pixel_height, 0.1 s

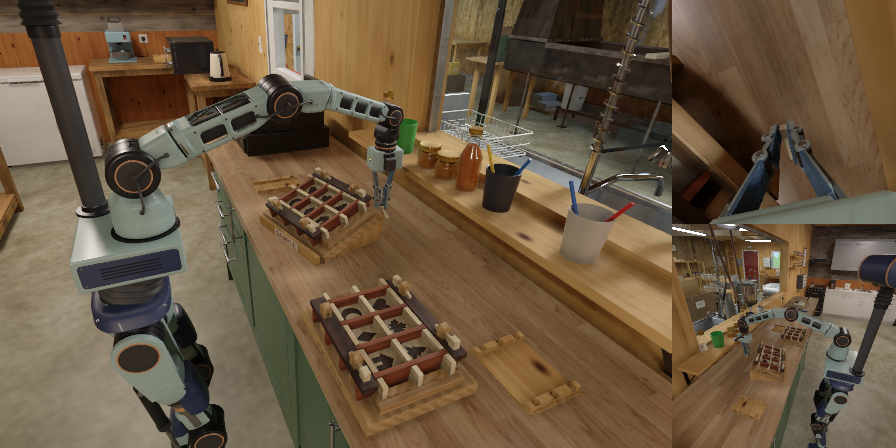R 155 586 1189, 0 100 1, 96 0 29, 13. Base. Camera 650, 1 49 87, 100 -2 0

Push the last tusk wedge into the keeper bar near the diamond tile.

R380188115499499501493
